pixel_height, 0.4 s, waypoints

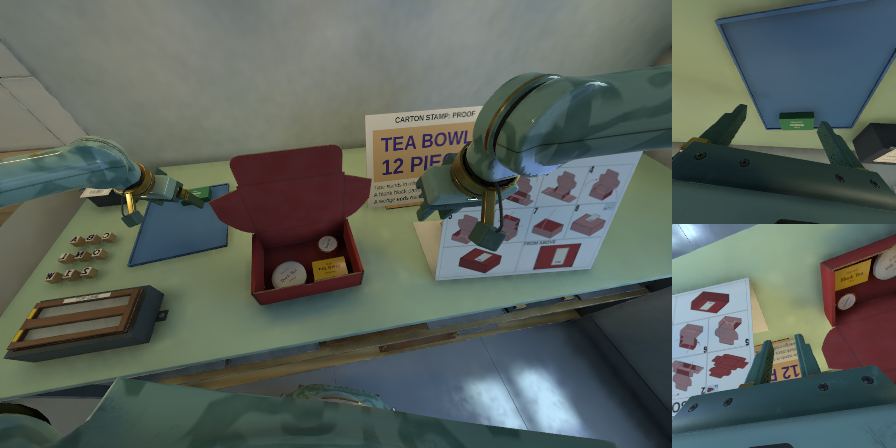R 174 302 264, -2 95 32, -99 1 -11, 30. L -416 431 414, 0 91 41, -100 -3 7, 99. Base. Head 6 52. Camera 540, 0 78 62, 100 0 0

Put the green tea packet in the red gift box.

R432212238500500500500 L182180102505469497511 B500500499 E499500
